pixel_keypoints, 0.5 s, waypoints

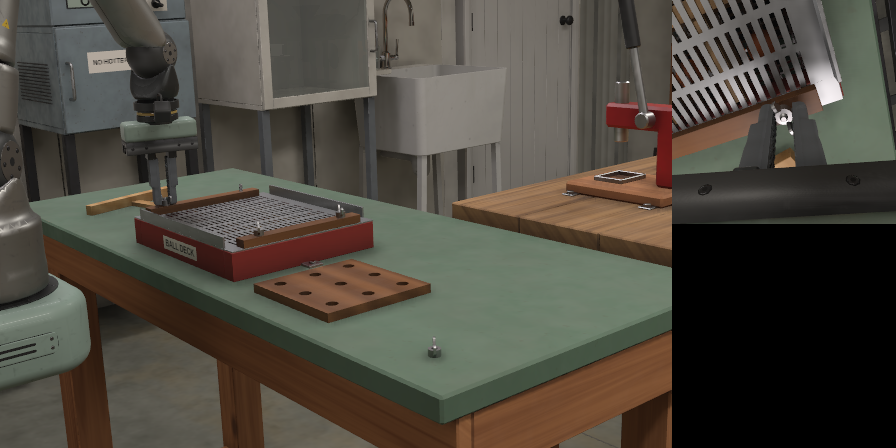R -271 -44 1489, 5 97 24, -93 13 -34, 13. Base. Camera 369, -5 -97 -24

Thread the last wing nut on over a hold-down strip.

R322346500346455502311461497 B500500500
